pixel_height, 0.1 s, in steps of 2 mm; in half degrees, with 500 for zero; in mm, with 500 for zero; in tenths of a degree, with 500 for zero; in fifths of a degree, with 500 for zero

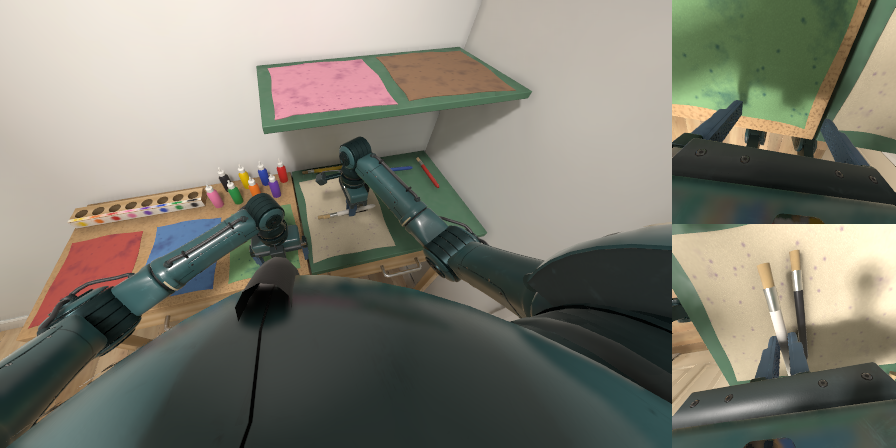R 46 537 442, 1 100 0, -28 0 96, 13. L -144 564 287, 0 100 0, 97 0 22, 110. Base. Head -13 54. Camera 1394, 0 81 59, 100 0 0

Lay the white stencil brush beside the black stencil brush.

R347212423500508500497 L283258415 B500500500
